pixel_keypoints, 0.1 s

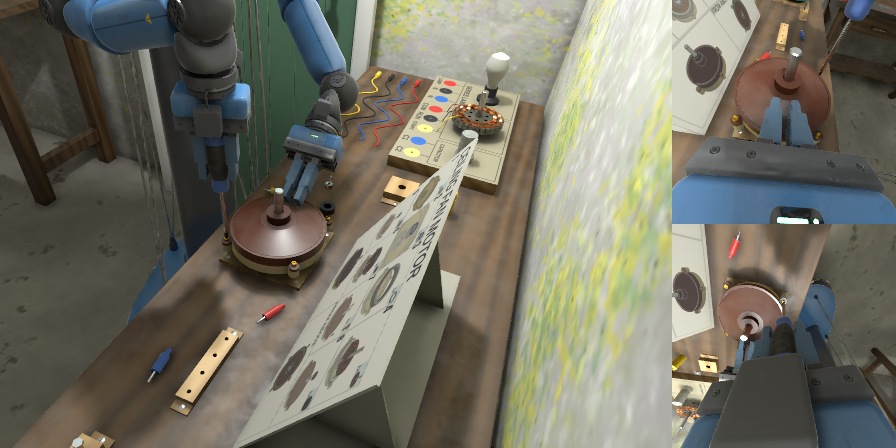R -170 -81 697, -8 75 65, -100 -3 -8, 30. L -74 -50 835, -35 88 -31, -93 -29 23, 13. Base. Camera 1395, 8 -75 -65

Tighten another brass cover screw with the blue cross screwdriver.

R374303502388420495376414509 L481372502448453504465462504 B500500500
